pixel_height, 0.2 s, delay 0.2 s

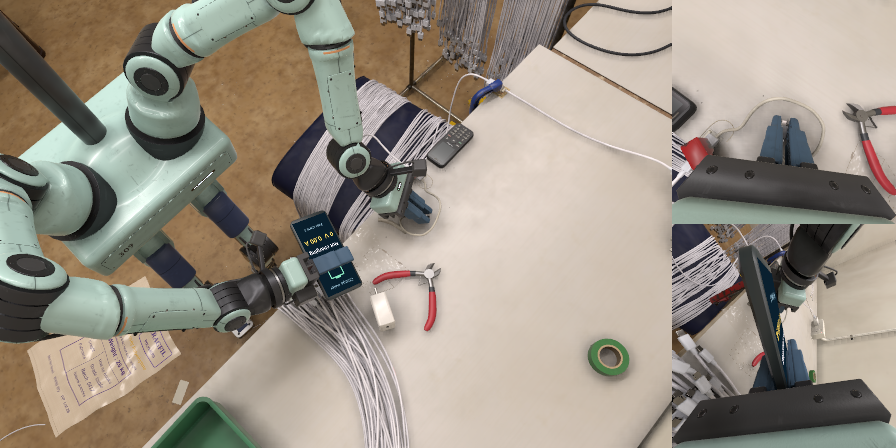R -91 880 315, 82 34 47, 38 -93 0, 13. L 61 967 432, 59 79 -18, -30 0 -96, 11. Camera 986, -11 91 40, 99 12 0

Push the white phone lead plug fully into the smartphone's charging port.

R342257107500500500487 L421214016500500500495
